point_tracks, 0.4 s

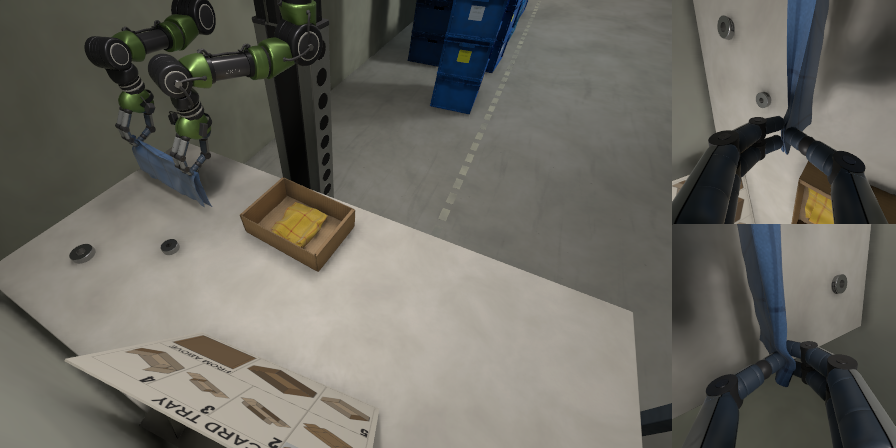R -599 -249 924, -26 88 38, -49 22 -84, 0, tips 0 -7 143, 12 7 145, -12 7 145. L -393 -148 832, -26 88 39, 49 -22 84, 0, tips 0 9 143, 12 -8 145, -12 -8 145. Base. Camera 693, -2 -66 -76
0: (136.1, 98.3, 0.878)
1: (138.8, 139.9, 0.933)
2: (131.9, 139.9, 0.916)
3: (0.000, -0.007, 0.143)
4: (0.012, 0.007, 0.145)
5: (-0.012, 0.007, 0.145)
10: (193.4, 123.5, 0.786)
11: (192.8, 168.0, 0.840)
12: (186.2, 168.6, 0.824)
13: (0.000, 0.009, 0.143)
14: (0.012, -0.008, 0.145)
15: (-0.012, -0.008, 0.145)
base: (0.000, 0.000, 0.000)

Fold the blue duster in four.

0: (138.1, 100.8, 0.885)
1: (140.7, 141.9, 0.940)
2: (133.9, 141.9, 0.923)
3: (0.000, 0.000, 0.140)
4: (0.012, 0.000, 0.142)
5: (-0.012, 0.001, 0.143)
10: (195.0, 126.2, 0.792)
11: (194.4, 170.2, 0.847)
12: (187.7, 170.8, 0.830)
13: (0.000, 0.003, 0.140)
14: (0.012, -0.002, 0.143)
15: (-0.012, -0.003, 0.143)
